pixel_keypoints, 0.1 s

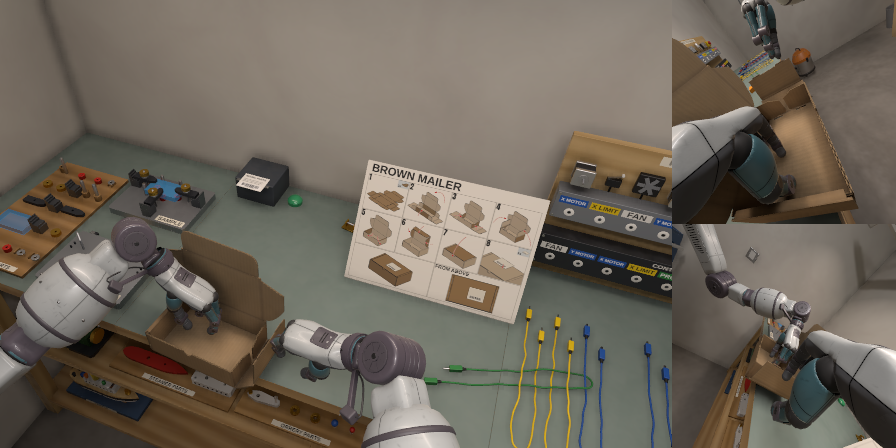R -80 262 1015, -29 49 82, -78 -62 9, 24, tips 22 27 153, 22 89 155, 9 54 93. L -308 228 1197, -3 75 67, -98 -16 13, 19, tips 22 -31 152, 22 -87 154, 9 -54 91. Base. Camera 1009, 3 -74 -68

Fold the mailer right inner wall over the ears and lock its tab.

R473673503466713502449691503t500499501i500500500m500500500 L356604509354652509372659508t500503501i500500501m500500500 B500500500
